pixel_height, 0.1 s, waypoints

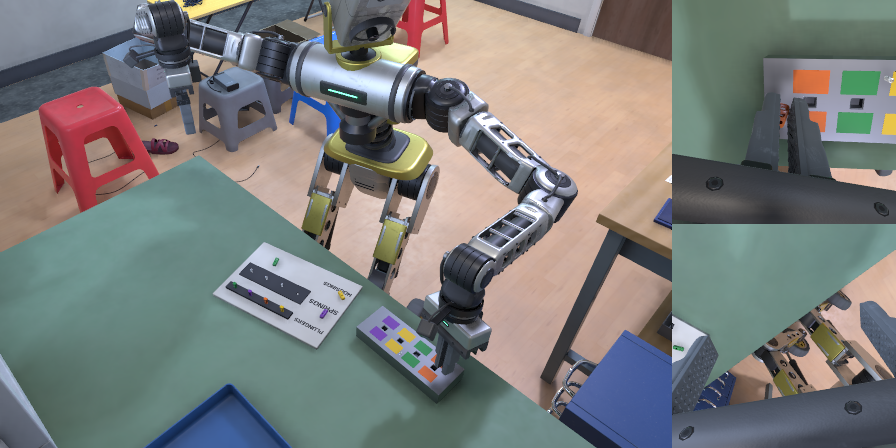R -329 622 1024, 0 100 0, -31 0 95, 110. L 183 811 518, -7 98 -17, -51 11 85, 8. Base. Camera 879, 0 68 73, 100 1 0

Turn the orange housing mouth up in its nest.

R186113257500498500500 L444359072483496521499 B500500500
